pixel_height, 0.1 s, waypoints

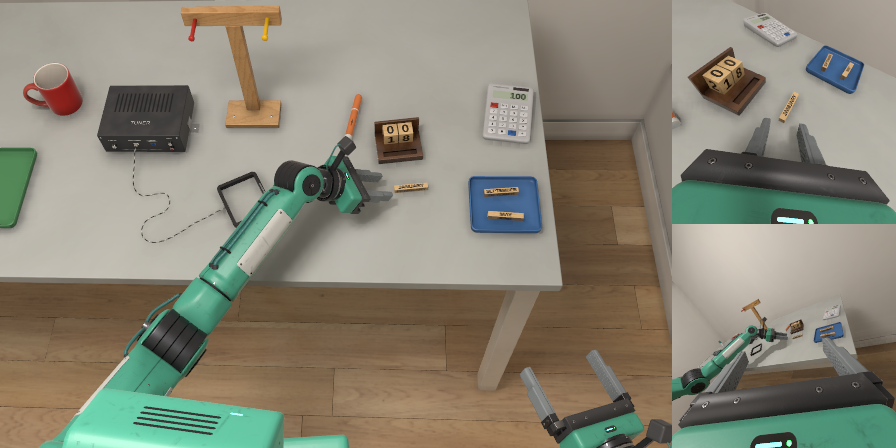R 272 1037 345, -34 7 94, 90 30 31, 110. L 21 1245 803, 73 60 31, 39 0 -92, 40. Camera 1286, -5 87 50, 100 6 0

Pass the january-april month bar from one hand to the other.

R561367249500500500500 L381186040501500499500
